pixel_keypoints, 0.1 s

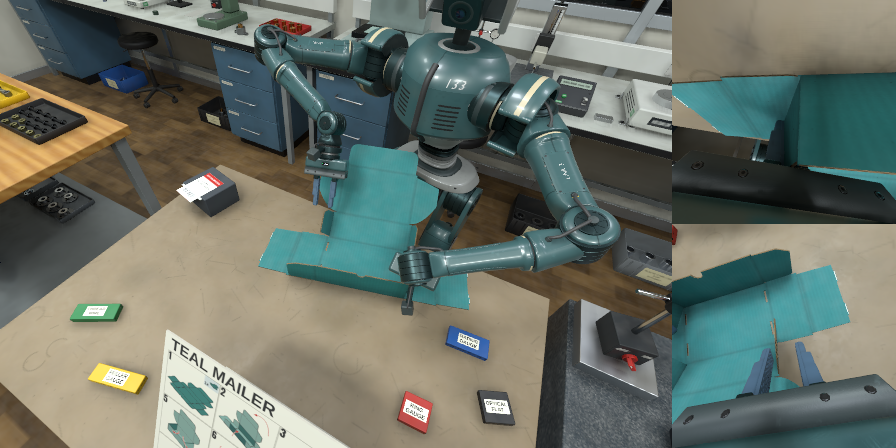R -36 -62 887, -12 95 29, -97 -17 16, 32. L 205 129 827, 23 21 95, -87 -40 30, 2. Base. Camera 719, 3 -68 -74

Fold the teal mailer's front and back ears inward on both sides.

R497414520500480512482475510 L577569501574571500580574502
